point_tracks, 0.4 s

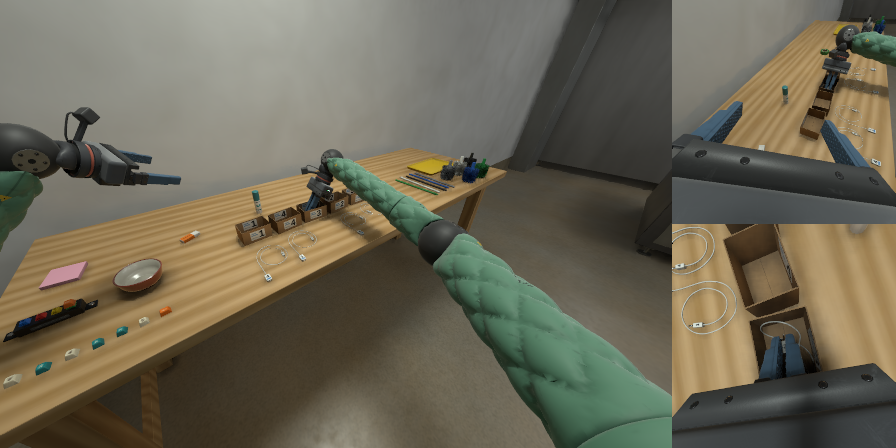R -106 -57 892, -44 87 22, -55 -46 70, 7. L -441 -136 560, 36 -9 93, 82 50 -27, 110. Camera 468, 0 -84 -54
0: (321.3, 181.4, 0.866)
1: (309.9, 210.2, 0.883)
2: (306.8, 207.4, 0.902)
10: (92.9, 160.5, 0.449)
11: (174.8, 180.0, 0.542)
12: (143.1, 157.5, 0.577)

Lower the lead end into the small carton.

0: (321.4, 180.8, 0.866)
1: (310.7, 210.3, 0.878)
2: (306.1, 206.2, 0.905)
10: (93.1, 160.6, 0.449)
11: (174.9, 180.0, 0.542)
12: (143.3, 157.5, 0.578)
